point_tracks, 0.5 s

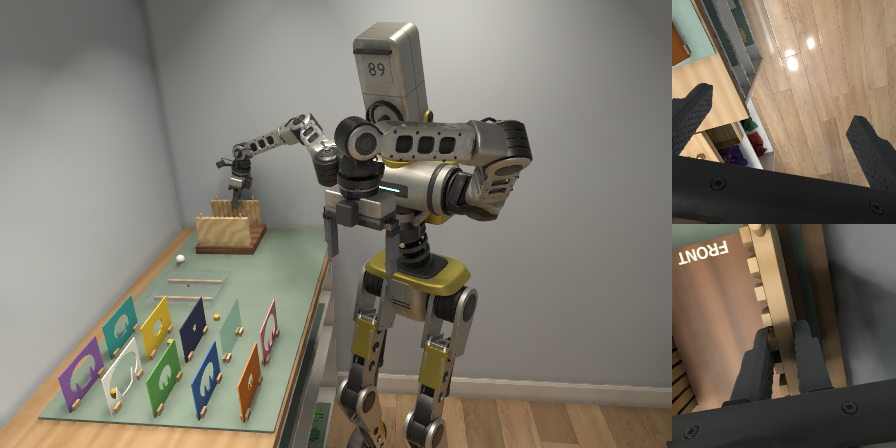R -373 -76 1983, -21 87 44, 12 -42 90, 18. L 43 58 910, 4 91 41, 79 22 -57, 110. Base. Camera 860, -4 -91 -41
0: (239.3, 173.2, 1.931)
1: (233.5, 204.7, 1.966)
2: (236.4, 200.8, 2.000)
10: (358.4, 191.2, 0.860)
11: (392.5, 267.1, 0.873)
12: (330.1, 247.5, 0.947)
base: (0.000, 0.000, 0.000)

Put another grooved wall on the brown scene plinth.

0: (239.3, 173.2, 1.931)
1: (232.7, 205.7, 1.957)
2: (237.1, 199.7, 2.009)
10: (358.4, 191.3, 0.860)
11: (392.6, 267.2, 0.873)
12: (330.1, 247.6, 0.947)
base: (0.000, 0.000, -0.001)
